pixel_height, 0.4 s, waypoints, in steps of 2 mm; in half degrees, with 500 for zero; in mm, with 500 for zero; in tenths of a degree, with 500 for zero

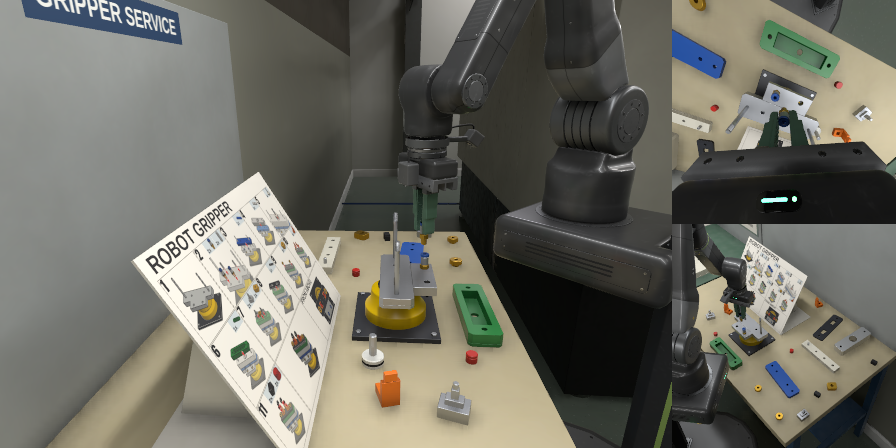R 146 239 692, 0 100 1, 36 1 -93, 14. Base. Camera 1201, -1 32 95, 100 3 0

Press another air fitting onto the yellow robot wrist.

R427256459499496500486 B500500500
